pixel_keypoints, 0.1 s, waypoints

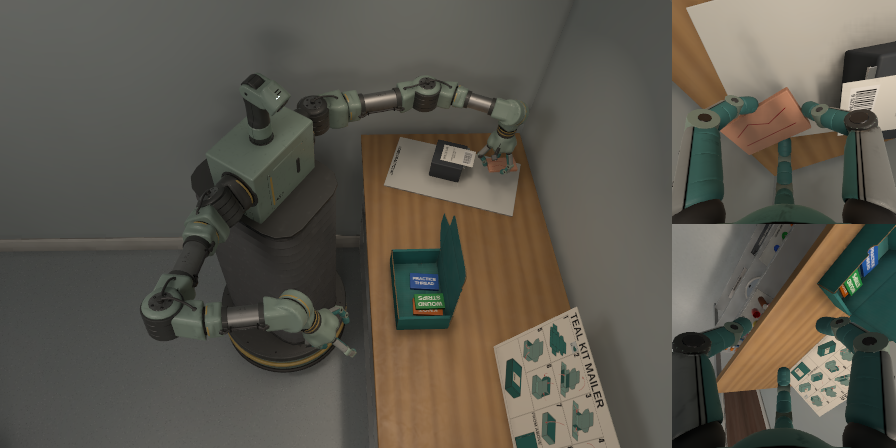R 11 295 1370, 46 43 78, 87 -40 -29, 81, tips 0 -49 146, 42 24 147, -42 24 147. L 553 -213 1860, 0 57 82, -100 3 -2, 55, tips 0 31 145, 36 -21 146, -30 -16 146. Base. Camera 2356, 0 -57 -82

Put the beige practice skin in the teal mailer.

R481650500485680501521659499t500499500i501500500m500501499 L665370494648406495665405495t500498500i475506493m524502492 B500500500
